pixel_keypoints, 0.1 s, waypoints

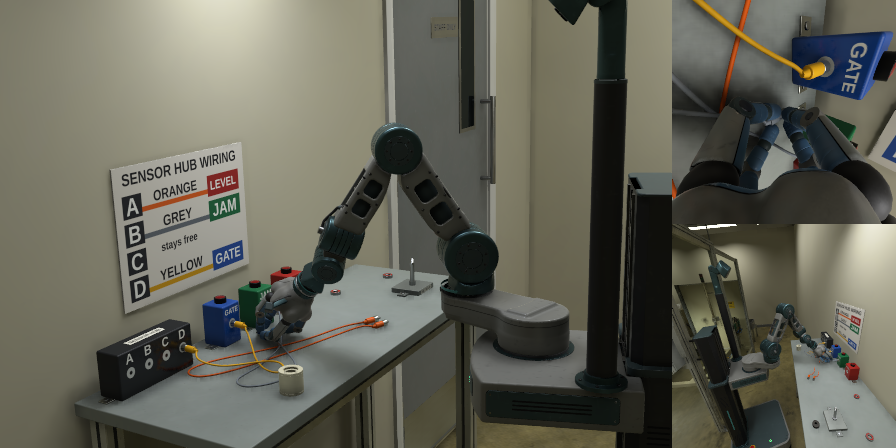R -159 236 1947, -55 59 58, 0 -70 72, 11, tips 0 -18 157, 9 0 161, 0 12 160, -23 0 156. Base. Camera 683, -4 -97 -22

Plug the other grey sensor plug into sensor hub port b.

R457610500430658502430648498t500500500i493500497m500491497r497500501 B500500500
